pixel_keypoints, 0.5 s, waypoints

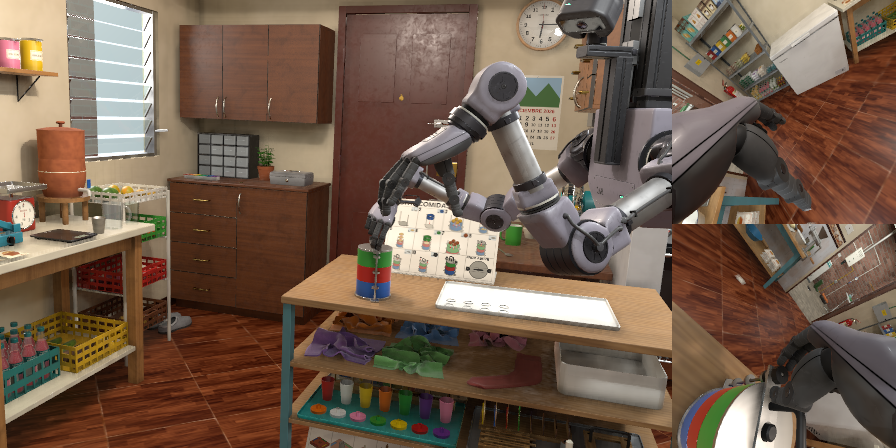R 132 62 1884, -29 92 25, -27 17 -95, 32, tips 14 23 124, 22 70 125, 5 70 125, -11 40 65, -27 37 59. L 139 -25 983, -4 98 18, 100 4 1, 96, tips 15 12 123, 26 -105 124, 5 -106 125, -16 -106 122, -40 -102 103. Base. Camera 1357, 4 -98 -18

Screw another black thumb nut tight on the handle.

R553474502542526497540530501t501501500i500499500m500499500r500500500l500500500 L588364500 B500500500
